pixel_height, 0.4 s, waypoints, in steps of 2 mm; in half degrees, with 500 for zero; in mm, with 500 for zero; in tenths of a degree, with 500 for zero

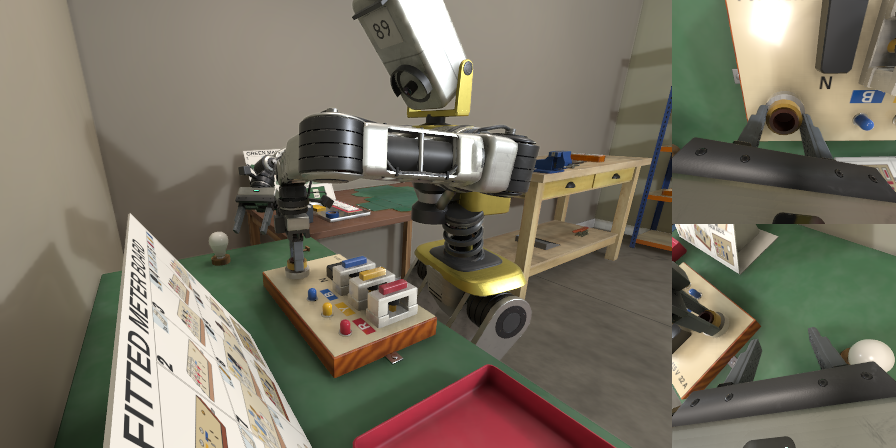R -234 265 833, -13 69 -71, -98 0 18, 66. L -97 308 711, 0 100 0, 28 0 -96, 46. Base. Camera 1183, 0 29 96, 100 2 0

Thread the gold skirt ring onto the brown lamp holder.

R249228459500500500500 L296261437500604500490 B500500500
